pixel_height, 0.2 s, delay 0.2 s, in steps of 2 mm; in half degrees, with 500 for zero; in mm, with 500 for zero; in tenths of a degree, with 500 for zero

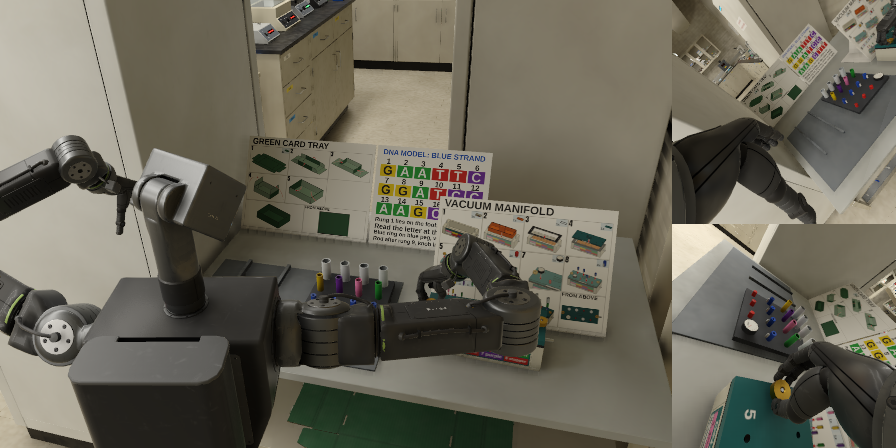R 186 878 1125, 0 100 0, -69 0 72, 17, tips 8 24 103, 21 53 105, 5 55 105, -8 34 53, -18 33 48. L -447 606 1094, 0 100 0, -46 0 -89, 81, tips 13 10 103, 18 -89 104, 3 -90 105, -11 -90 102, -24 -88 86. Base. Camera 1780, -2 50 86, 100 4 0

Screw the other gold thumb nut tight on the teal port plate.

R430301451501509500484t509521492i497490496m499489495r500500497l500500497 L136218587500500500500 B500500500
